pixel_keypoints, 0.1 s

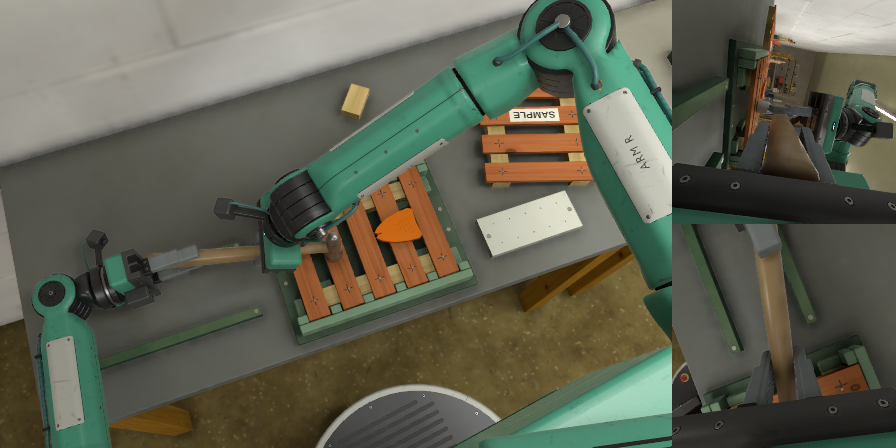R -120 47 1018, -37 35 86, -12 -93 33, 20. L -225 53 1008, 94 -32 10, -2 -35 -94, 32. Base. Camera 1060, 0 -34 -94

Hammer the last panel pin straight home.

R447504500425552503424535496 L284584499352538493362556506
